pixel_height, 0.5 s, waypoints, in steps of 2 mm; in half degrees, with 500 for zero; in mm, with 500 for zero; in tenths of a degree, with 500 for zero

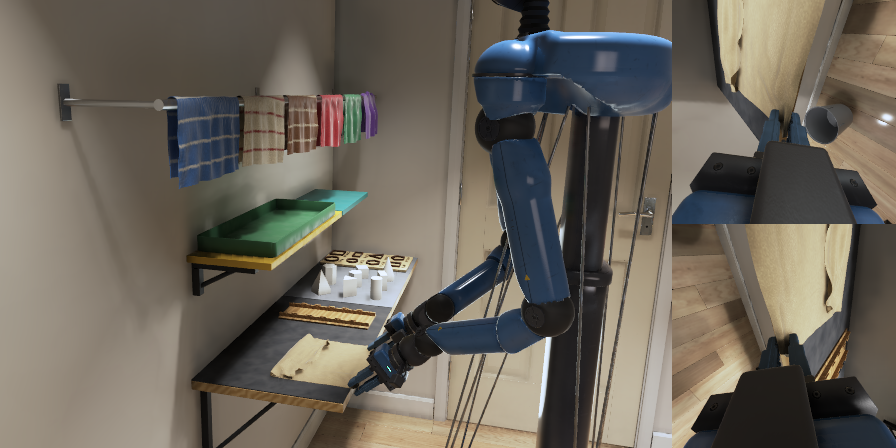R 120 706 1551, -74 64 21, -62 -77 17, 17. L 62 705 1341, -74 64 20, 61 77 -18, 16. Base. Camera 1468, 0 22 98, 100 -2 0

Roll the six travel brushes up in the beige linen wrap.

R372346385500500499491 L354381385500500499492
